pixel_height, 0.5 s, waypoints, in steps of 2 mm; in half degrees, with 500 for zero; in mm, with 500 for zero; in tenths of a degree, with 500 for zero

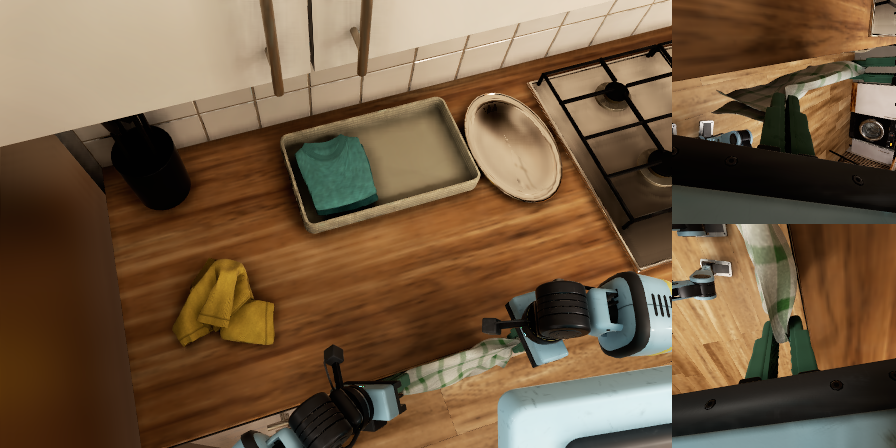R 334 947 205, 0 100 -1, -28 1 96, 12. L 117 931 134, 65 65 40, 73 -68 -9, 2. Base. Camera 1944, 0 91 42, 100 -1 0

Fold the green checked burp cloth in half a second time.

R511341486497500499495 L395378489485498492498 B500500500
